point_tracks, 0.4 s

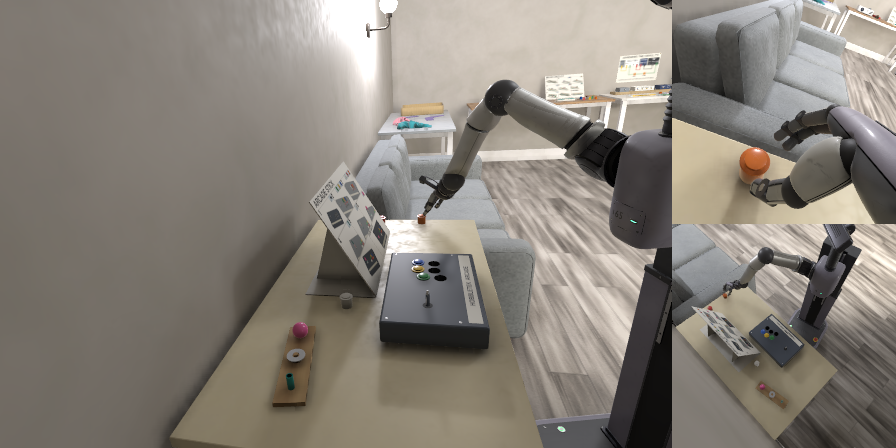R 331 -51 1394, -39 76 51, 38 -37 85, 43, tips 13 12 104, 20 68 105, 5 67 105, -8 34 56. Base. Camera 553, -9 -92 -37
0: (443.7, 182.1, 1.333)
1: (424.3, 212.0, 1.368)
2: (427.4, 206.1, 1.421)
3: (0.013, 0.012, 0.104)
4: (0.020, 0.068, 0.105)
5: (0.005, 0.067, 0.105)
6: (-0.008, 0.034, 0.056)
base: (0.000, 0.000, 0.000)

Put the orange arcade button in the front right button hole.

0: (438.4, 190.3, 1.353)
1: (419.6, 218.7, 1.394)
2: (422.1, 213.9, 1.436)
3: (0.013, 0.019, 0.105)
4: (0.020, 0.060, 0.105)
5: (0.005, 0.059, 0.105)
